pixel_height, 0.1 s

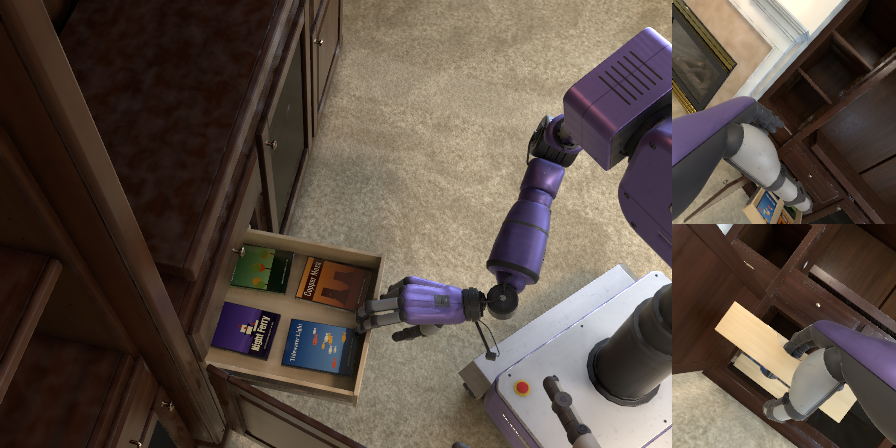R 152 1866 775, -64 76 0, -76 -64 1, 110, tips 26 13 218, 42 150 220, 11 150 219, -17 70 116, -37 69 105. L 308 1215 341, -55 17 82, 82 -4 57, 168, tips 26 18 216, 37 -182 218, 7 -183 219, -22 -184 213, -49 -181 180. Camera 1872, 1 86 51, 100 -1 0

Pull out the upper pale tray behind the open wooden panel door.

R381329004500499500499t500500500i500497499m500500500r500499499l500500500 L508421656t500500500r500500500
